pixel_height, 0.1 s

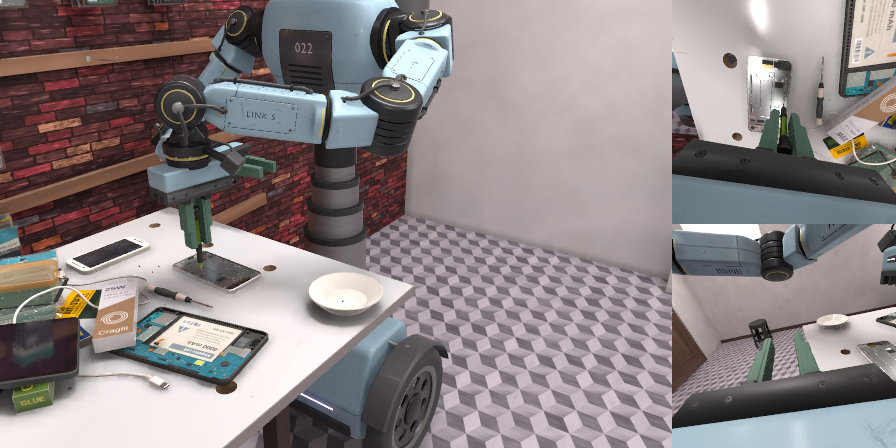R -136 308 980, 84 0 -54, -54 1 -84, 28. L -214 352 771, 0 100 0, -68 1 -73, 14. Camera 427, 0 39 92, 100 0 0

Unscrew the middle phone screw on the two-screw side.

R262168119500500500501 L197237073500451500486
